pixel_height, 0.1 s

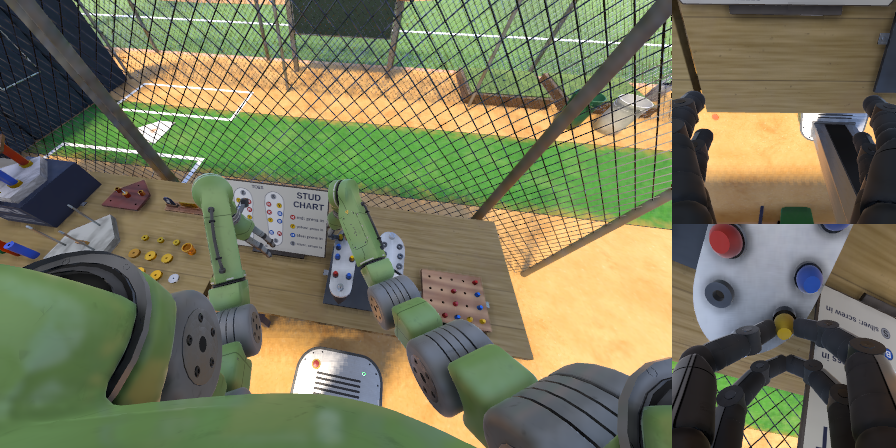R 14 722 457, -3 99 13, -96 0 -27, 10, tips 18 -12 143, 18 14 144, -18 6 145, -18 -3 145. L -281 632 347, 0 100 0, 98 0 -18, 126, tips 18 74 147, 18 -74 147, -18 -74 147, -18 74 147. Base. Camera 917, 0 83 56, 100 0 0

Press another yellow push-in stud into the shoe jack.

R339231196500500500490t500542468i500446448m500448442r500551440 L247245286500500500500 B500500500
